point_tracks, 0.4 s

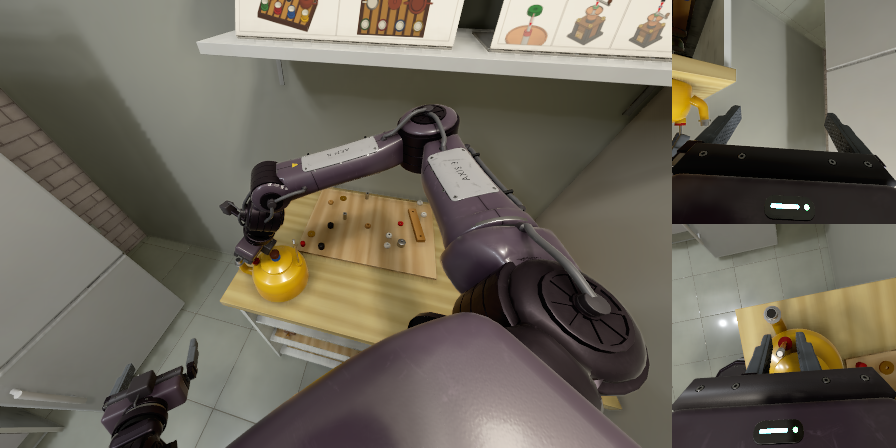R -233 83 621, -41 49 77, 34 -70 63, 30. L -381 294 492, -43 -26 87, -89 26 -36, 110. Base. Head -35 48. Camera 649, 0 -67 -74
0: (257.2, 233.3, 0.528)
1: (245.6, 260.3, 0.605)
2: (256.1, 246.1, 0.636)
10: (145.0, 410.8, 0.388)
11: (125.3, 371.9, 0.469)
12: (195.0, 343.5, 0.516)
base: (0.000, 0.000, 0.000)
head: (-0.612, 0.837)

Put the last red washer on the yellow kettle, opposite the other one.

0: (251.7, 205.0, 0.466)
1: (239.1, 239.3, 0.542)
2: (252.0, 223.9, 0.575)
10: (144.9, 411.0, 0.388)
11: (125.3, 372.1, 0.468)
12: (195.0, 343.6, 0.515)
head: (-0.610, 0.837)
